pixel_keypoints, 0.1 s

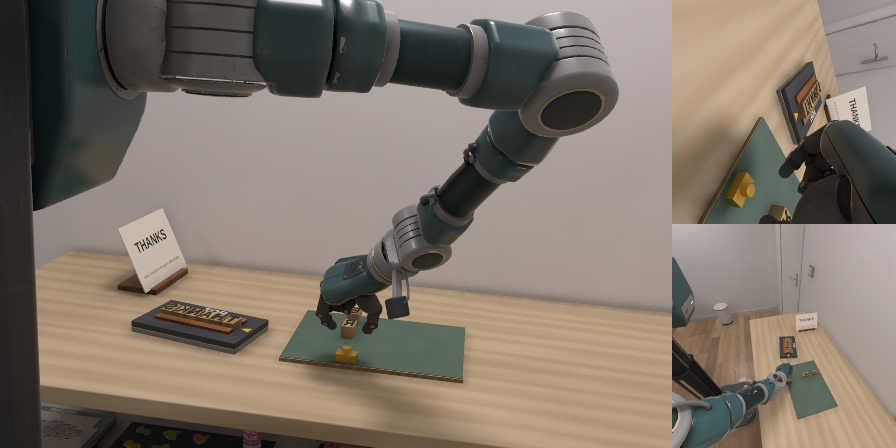R 20 152 1194, 6 69 73, -98 -9 17, 23, tips 15 20 124, 15 73 125, 7 43 74, -10 40 66, -21 39 59. Base. Camera 1363, 5 -97 -25

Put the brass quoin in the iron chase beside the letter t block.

R507573500527651500496645501t500500500i500499500m500500499r500500500l500500500 B500500500
